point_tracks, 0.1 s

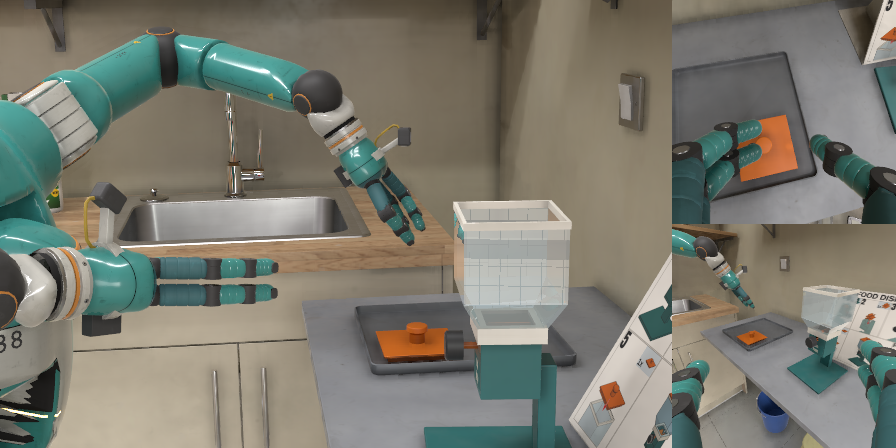R -123 46 932, 64 -2 76, 76 6 -64, 126, tips 0 -75 146, 12 74 147, -12 74 147. L 105 9 1434, 56 82 9, -18 23 -96, 41, tips 0 31 145, 12 -27 146, -12 -27 146. Base. Camera 529, -2 -97 -22
0: (98.6, 279.8, 0.840)
1: (153.9, 265.5, 0.979)
2: (259.9, 279.3, 0.885)
3: (0.000, -0.075, 0.146)
4: (0.012, 0.074, 0.147)
5: (-0.012, 0.074, 0.147)
10: (361.2, 160.3, 1.424)
11: (405.4, 233.9, 1.405)
12: (410.2, 224.3, 1.463)
13: (0.000, 0.031, 0.145)
14: (0.012, -0.027, 0.146)
15: (-0.012, -0.027, 0.146)
base: (0.000, 0.000, 0.000)

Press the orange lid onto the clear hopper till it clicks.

0: (98.8, 279.9, 0.840)
1: (154.1, 265.6, 0.978)
2: (260.2, 279.5, 0.884)
10: (361.1, 192.1, 1.455)
11: (403.1, 265.6, 1.433)
12: (409.0, 253.8, 1.496)
13: (0.000, 0.032, 0.146)
14: (0.012, -0.031, 0.147)
15: (-0.012, -0.031, 0.147)
